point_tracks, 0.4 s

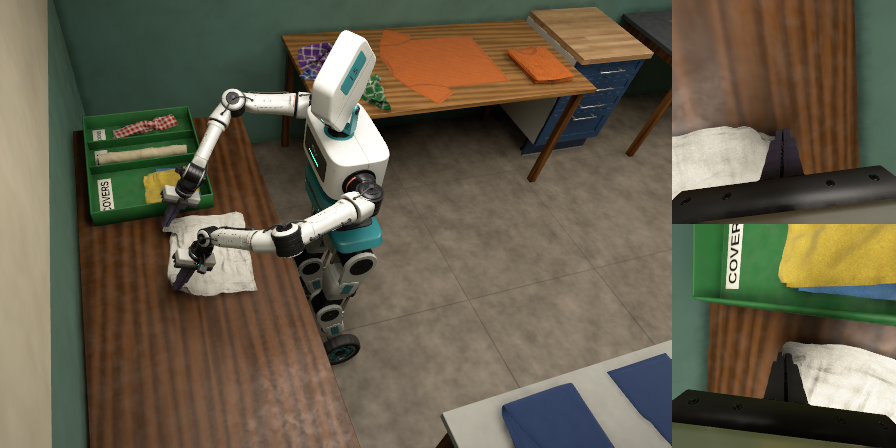R -637 -5 1986, -54 66 52, 77 15 62, 2. L -540 211 1809, -55 66 52, -77 -15 -62, 1. Base. Camera 1606, 12 -66 -74
0: (177.4, 199.8, 1.923)
1: (162.2, 221.1, 1.979)
2: (167.8, 222.0, 1.993)
10: (190.9, 263.0, 1.747)
11: (173.6, 284.5, 1.802)
12: (179.6, 285.0, 1.815)
base: (0.000, 0.000, 0.000)

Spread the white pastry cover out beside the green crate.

0: (176.8, 200.3, 1.924)
1: (161.7, 221.7, 1.980)
2: (166.9, 222.5, 1.993)
10: (190.7, 263.4, 1.749)
11: (173.1, 284.9, 1.803)
12: (179.0, 285.4, 1.816)
